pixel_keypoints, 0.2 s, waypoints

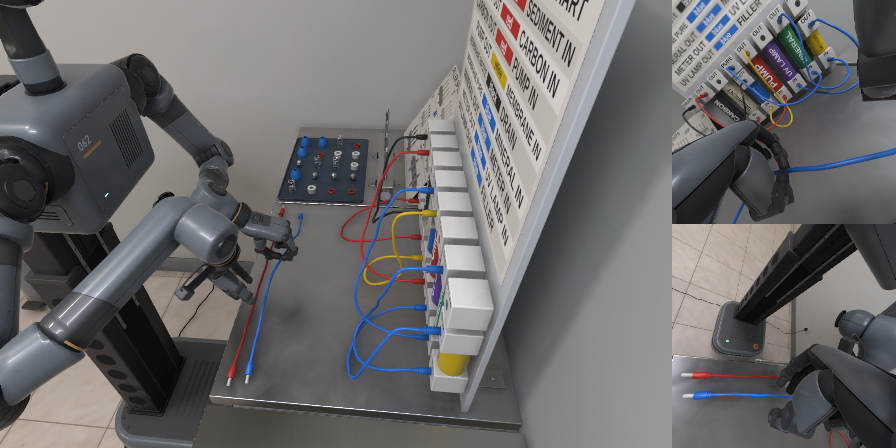R -185 140 820, 46 68 58, -65 -19 74, 30, tips 17 24 124, 26 70 125, 6 70 124, -15 70 121. L -123 81 982, 23 70 67, -97 16 17, 0, tips 17 -37 107, 24 -51 109, 6 -45 64, -14 -43 56. Base. Camera 791, -3 -74 -67

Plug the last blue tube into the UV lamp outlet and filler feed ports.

R370549512414609514403599508t500500500i501500500m500501501r500500500 L425479468446533470454529469t502488494i499511492m500500500r500501501 B500500500
